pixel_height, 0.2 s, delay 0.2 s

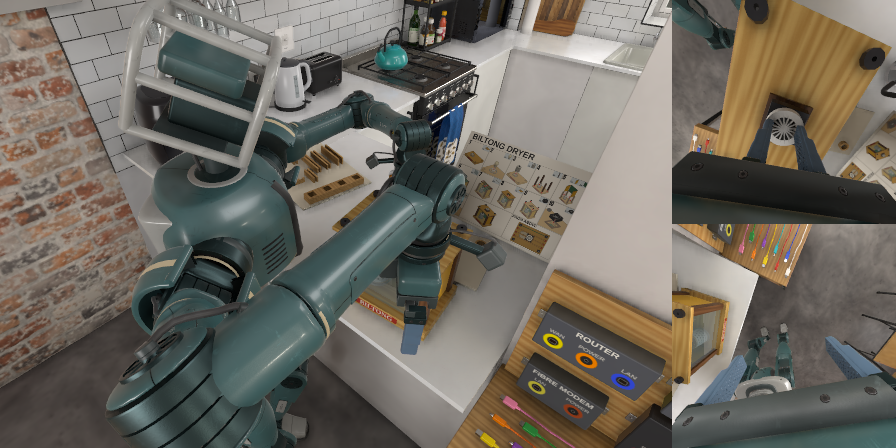R 99 460 355, 0 100 0, -10 0 -100, 110. L 161 612 756, 1 100 0, 51 0 86, 31. Base. Camera 899, 0 65 76, 100 0 0

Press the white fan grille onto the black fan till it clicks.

R408308439500500500500 L404213286500500500500 B500500500
